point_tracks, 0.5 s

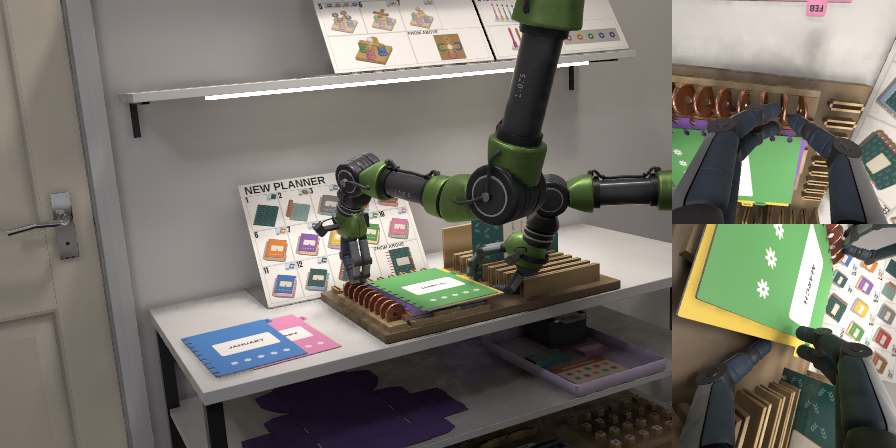R 307 115 1555, -68 50 53, -54 -84 10, 27, tips 0 -22 146, 12 21 147, -12 21 146. L 41 111 1571, 10 98 17, -39 -12 91, 8, tips 0 13 145, 12 -12 146, -12 -12 147. Base. Camera 1295, -8 -98 -21
0: (526.4, 250.1, 1.492)
1: (486.1, 286.8, 1.553)
2: (473.8, 268.3, 1.558)
3: (0.000, -0.022, 0.146)
4: (0.012, 0.021, 0.147)
5: (-0.012, 0.021, 0.146)
10: (349.0, 220.0, 1.550)
11: (351.5, 273.8, 1.584)
12: (356.9, 276.3, 1.558)
13: (0.000, 0.013, 0.145)
14: (0.012, -0.012, 0.146)
15: (-0.012, -0.012, 0.147)
base: (0.000, 0.000, 0.000)

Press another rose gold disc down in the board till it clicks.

0: (526.7, 250.3, 1.492)
1: (486.2, 286.9, 1.553)
2: (474.0, 268.4, 1.558)
10: (349.8, 224.3, 1.550)
11: (352.1, 277.9, 1.585)
12: (357.6, 280.6, 1.559)
14: (0.012, -0.011, 0.147)
15: (-0.012, -0.012, 0.146)
